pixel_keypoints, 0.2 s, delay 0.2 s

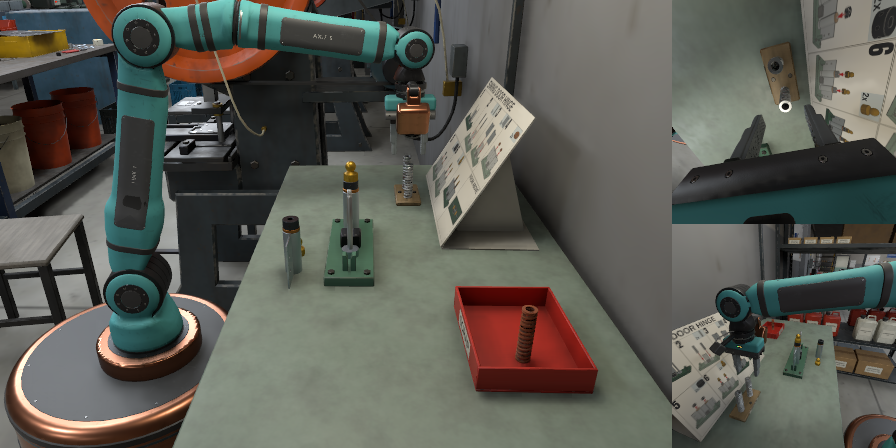R 169 -175 1232, 2 91 42, 100 0 -6, 55. Camera 498, -2 -91 -42

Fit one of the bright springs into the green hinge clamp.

R573333514559409513584408514
